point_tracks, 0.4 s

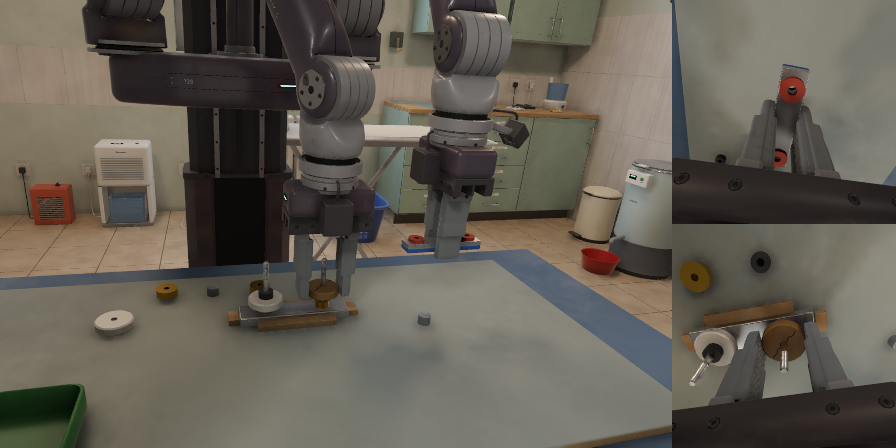R -16 71 554, -7 94 34, 96 -3 27, 39. L 127 24 561, -6 94 34, 27 35 -90, 19. Base. Camera 308, 6 -94 -34
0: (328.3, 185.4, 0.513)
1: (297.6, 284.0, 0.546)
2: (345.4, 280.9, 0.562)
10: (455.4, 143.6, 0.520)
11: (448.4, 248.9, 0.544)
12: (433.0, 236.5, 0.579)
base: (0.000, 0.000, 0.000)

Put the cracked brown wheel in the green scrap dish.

0: (330.3, 152.9, 0.501)
1: (315.2, 255.0, 0.539)
2: (331.9, 254.2, 0.544)
10: (455.2, 143.3, 0.520)
11: (444.4, 245.5, 0.552)
12: (436.5, 239.2, 0.570)
